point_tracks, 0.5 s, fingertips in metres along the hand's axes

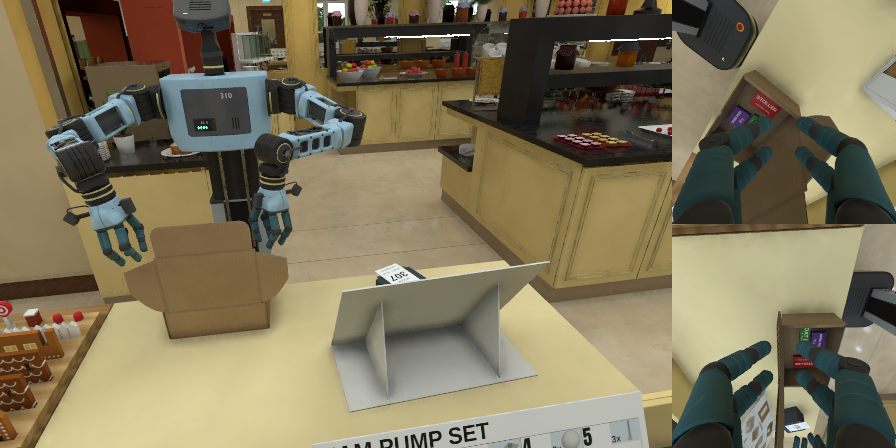R -458 65 903, 23 86 45, -13 -43 89, 25, tips 18 -21 131, 19 20 131, -19 21 131, -19 -20 131. L -163 35 998, -10 92 37, 73 32 -60, 25, tips 18 21 131, 19 -20 131, -19 -20 131, -19 20 131. Base. Camera 1491, -3 -90 -44
0: (104.5, 204.9, 0.849)
1: (127.3, 257.3, 0.883)
2: (133.8, 247.4, 0.924)
3 thumb: (0.018, -0.021, 0.131)
4 index: (0.019, 0.020, 0.131)
5 middle: (-0.019, 0.021, 0.131)
6 ring: (-0.019, -0.020, 0.131)
10: (271.1, 191.1, 0.954)
11: (274.8, 240.4, 0.985)
12: (263.4, 234.2, 1.012)
13 thumb: (0.018, 0.021, 0.131)
14 index: (0.019, -0.020, 0.131)
15 middle: (-0.019, -0.020, 0.131)
16 ring: (-0.019, 0.020, 0.131)
base: (0.000, 0.000, 0.000)

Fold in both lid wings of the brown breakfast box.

0: (104.7, 205.0, 0.850)
1: (127.4, 257.5, 0.883)
2: (133.9, 247.5, 0.923)
3 thumb: (0.018, -0.020, 0.131)
6 ring: (-0.019, -0.021, 0.131)
10: (282.8, 180.5, 0.914)
11: (280.5, 232.6, 0.942)
12: (275.2, 224.6, 0.979)
13 thumb: (0.018, 0.021, 0.132)
14 index: (0.019, -0.021, 0.131)
15 middle: (-0.019, -0.021, 0.131)
16 ring: (-0.019, 0.021, 0.131)
